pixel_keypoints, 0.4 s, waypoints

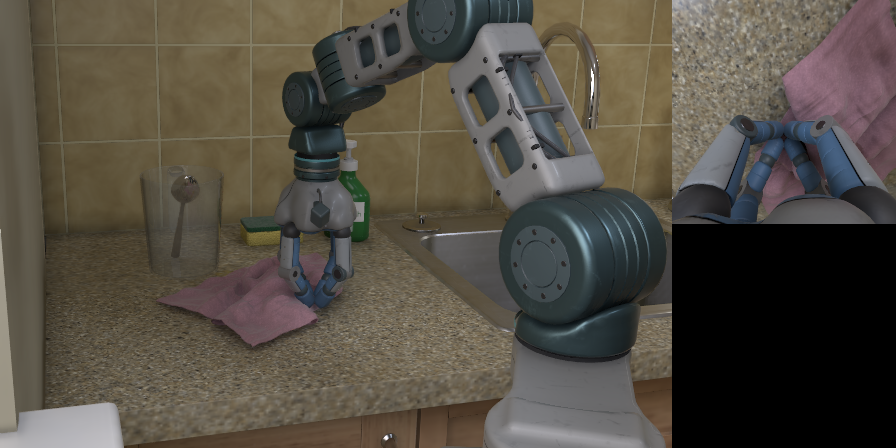R -29 92 1204, -3 96 28, -75 -20 62, 8, tips 0 -13 158, 13 0 157, 0 14 157, -14 0 157. Camera 1355, 3 -96 -28

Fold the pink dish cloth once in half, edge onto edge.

R491474499499607499480598500t500500500i501500500m500500500r500500500
